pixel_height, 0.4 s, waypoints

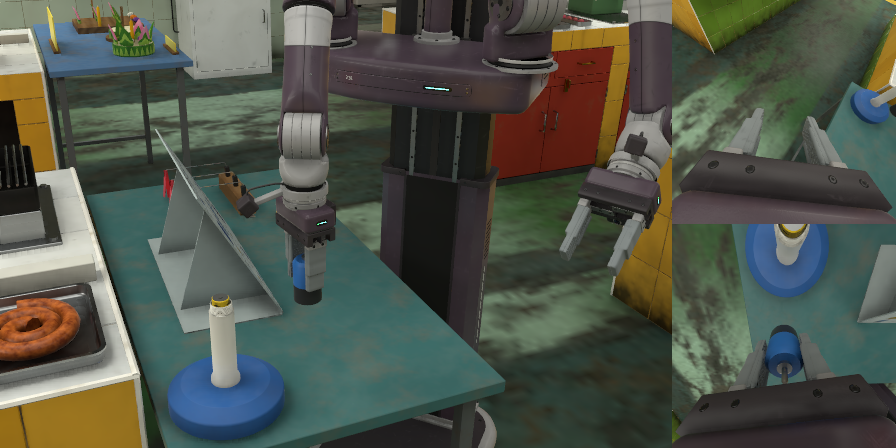R -41 554 1014, 1 100 1, -54 -1 84, 44. L 347 458 897, -49 65 -59, -77 -1 63, 56. Base. Camera 766, 0 42 91, 100 -1 0

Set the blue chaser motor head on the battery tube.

R252258252500451499491 L590255308 B500500500
